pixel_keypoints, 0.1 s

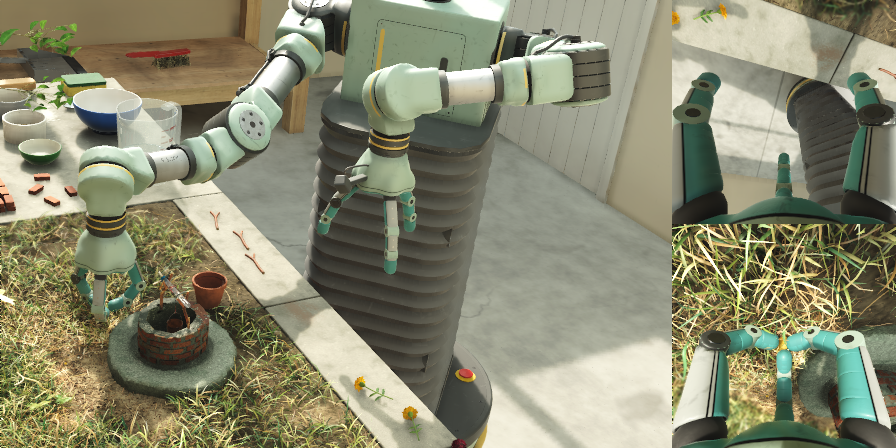R -364 139 1591, -11 88 46, 86 31 -40, 12, tips 0 -15 132, 11 6 131, -12 7 132. L 60 21 1558, -11 88 46, -96 -22 18, 142, tips 0 82 147, 71 -41 147, -71 -41 147. Camera 904, 11 -88 -46

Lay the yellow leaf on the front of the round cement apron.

R271531500264625499277634501t500502499i500500500m501498499 L548414500
